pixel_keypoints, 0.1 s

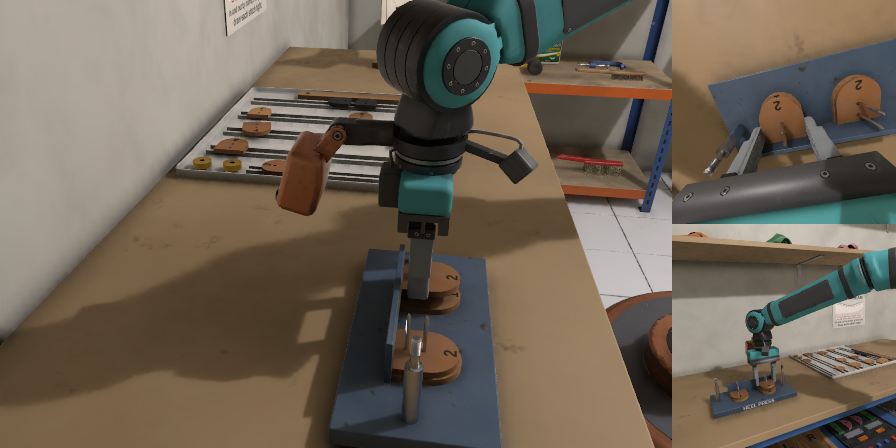R 88 47 652, 0 87 49, -16 48 -86, 56. Camera 1213, 1 -87 -48

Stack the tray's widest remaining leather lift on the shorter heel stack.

R589417506582547501579600511
